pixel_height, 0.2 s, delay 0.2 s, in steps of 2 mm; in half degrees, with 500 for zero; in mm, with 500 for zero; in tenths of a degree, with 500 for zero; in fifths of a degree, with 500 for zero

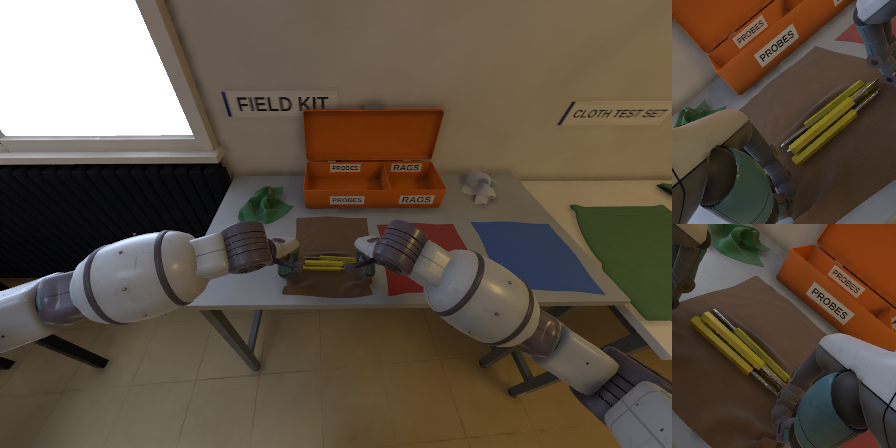R 84 590 387, 2 100 -8, -18 8 98, 0, tips 21 54 151, 30 68 154, 6 66 153. L -133 588 383, -2 100 -9, -17 -9 -98, 0, tips 20 -54 151, 30 -67 154, 6 -66 153. Base. Head 0 45. Camera 1447, 0 71 71, 100 0 0

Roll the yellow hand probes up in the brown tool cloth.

R365274432507497502513t500486503i500507502m500509502 L288275432507503498511t501513502i500492501m500492501
